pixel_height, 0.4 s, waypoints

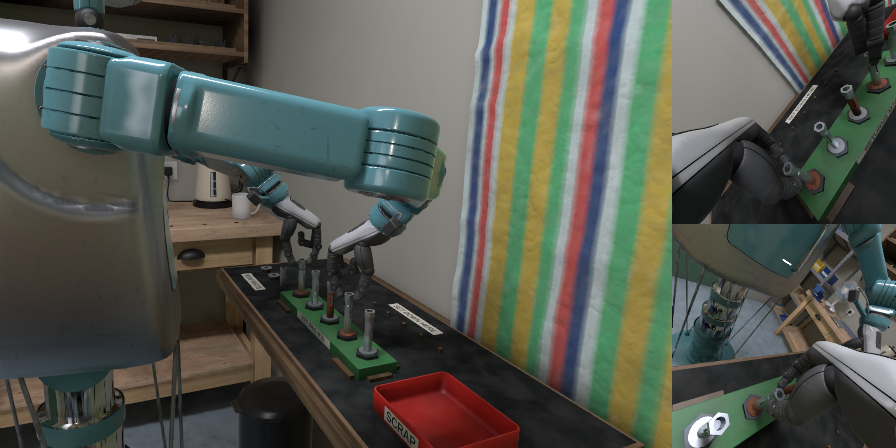R 35 305 847, 1 100 -1, -87 1 50, 11, tips 16 29 124, 15 65 125, 6 45 63. L -62 307 1051, -1 100 1, -98 -1 -19, 13, tips 15 -27 125, 15 -65 125, 7 -46 65. Base. Camera 422, 1 21 98, 100 -4 0

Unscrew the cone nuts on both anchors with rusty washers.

R348291118501579500502t500499500i500500500m500501506 L301258116499577500499t500500500i500499500m499502505 B500500500
